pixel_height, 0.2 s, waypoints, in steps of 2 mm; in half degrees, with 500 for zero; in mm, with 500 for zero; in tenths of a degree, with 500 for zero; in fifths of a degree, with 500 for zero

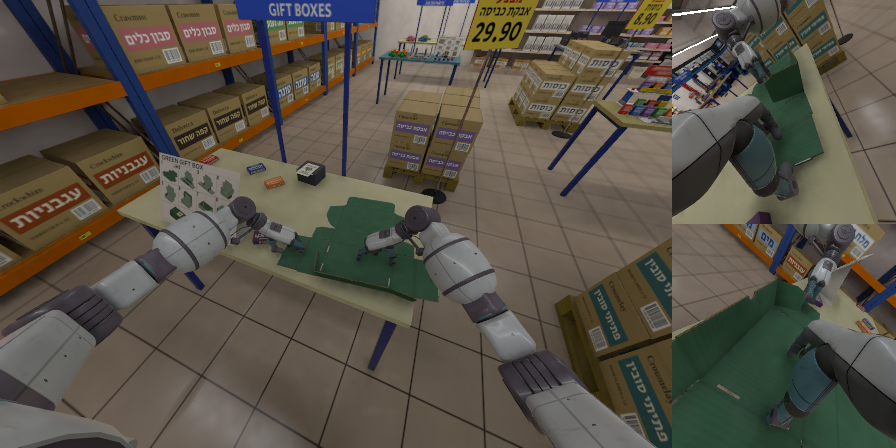R 149 697 502, 0 100 2, -98 0 19, 70, tips 20 -4 153, 19 119 154, 9 54 92. L -181 708 555, 13 99 10, -99 12 10, 28, tips 24 -23 136, 25 -89 135, 9 -54 93. Base. Head 8 45. Camera 1497, 0 71 71, 100 0 0

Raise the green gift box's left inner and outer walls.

R374263393499500500496t502502501i502497501m500500499 L291250398500500498485t502493497i500500500m500500500 B500500500
